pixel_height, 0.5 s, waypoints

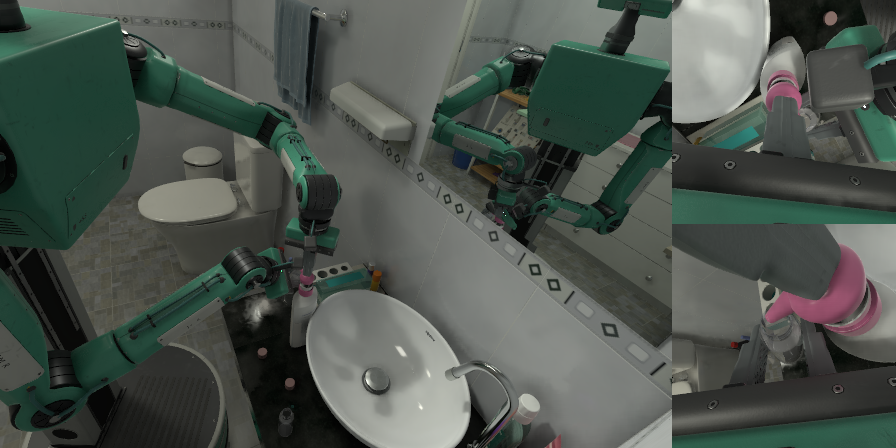R -18 673 660, 51 63 58, 36 46 -81, 30. L 9 595 608, -2 100 -7, -97 0 23, 0. Base. Camera 852, 8 60 80, 99 -13 0

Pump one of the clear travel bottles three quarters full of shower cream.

R295275181500500500494 L306270253500500500500 B500500500
